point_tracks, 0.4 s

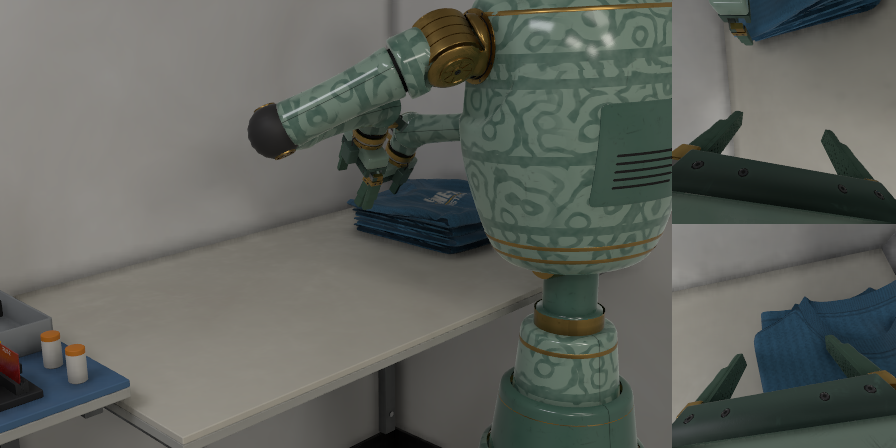R 98 -71 2189, -34 67 66, 72 -27 64, 110. L 40 -83 1910, -19 69 70, 42 70 -58, 110. Base. Camera 614, -2 -96 -27
0: (395.4, 157.1, 2.110)
1: (356.9, 200.1, 2.147)
2: (394.9, 186.7, 2.230)
10: (366.8, 139.4, 1.826)
11: (368.0, 204.5, 1.873)
12: (341.1, 162.2, 1.947)
base: (0.000, 0.000, 0.000)

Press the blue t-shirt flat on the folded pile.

0: (395.2, 161.9, 2.112)
1: (356.8, 204.9, 2.150)
2: (394.7, 191.3, 2.233)
10: (366.8, 139.4, 1.826)
11: (368.0, 204.6, 1.873)
12: (341.0, 162.2, 1.948)
